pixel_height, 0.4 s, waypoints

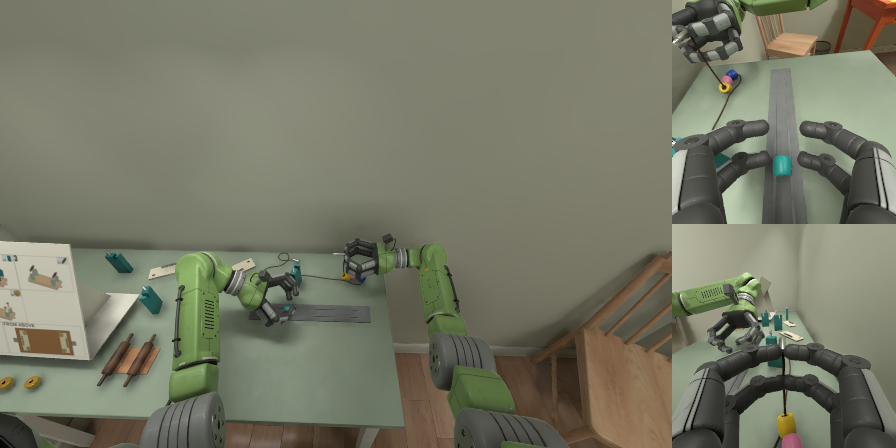R 21 559 491, -100 3 2, 2 0 100, 1, tips 19 -9 131, 18 8 131, -18 6 131, -18 -6 131. L -113 608 371, 81 59 0, -8 10 -99, 29, tips 18 22 131, 18 -23 131, -18 -23 130, -18 23 130. Base. Camera 662, 0 65 76, 100 0 0

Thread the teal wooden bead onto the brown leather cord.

R342258103499500499499t500508495i500487492m500487492r500513492 L294305043508500508501t500500500i500500500m500500500r500499500 B500500500
